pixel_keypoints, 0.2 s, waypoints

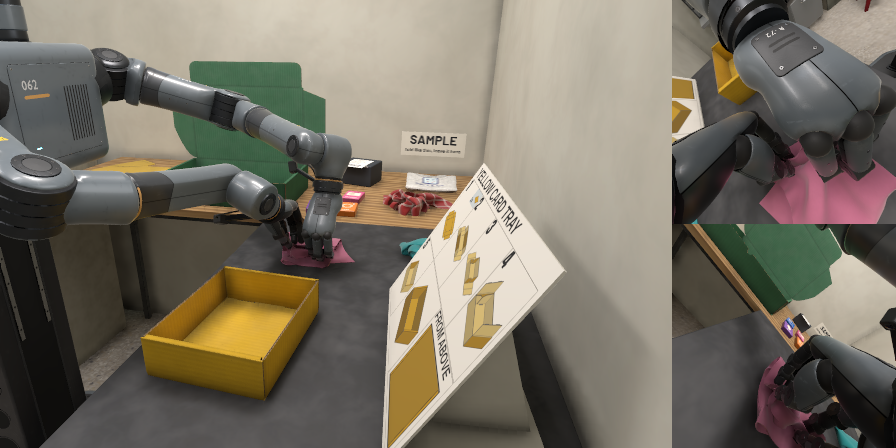R -109 39 1036, 25 78 57, 10 -61 79, 0, tips 16 40 123, 24 54 125, 6 54 125, -13 48 121. L -40 62 1007, 5 77 63, 22 -63 75, 0, tips 16 -37 125, 24 -53 126, 6 -52 126, -13 -47 121. Base. Camera 444, 1 -93 -35

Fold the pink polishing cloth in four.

R433465491452530497454521497t502508497i499493498m500497499r500500500 L478480489482536494481547494t502483494i499511496m500507497r500500500 B500500500
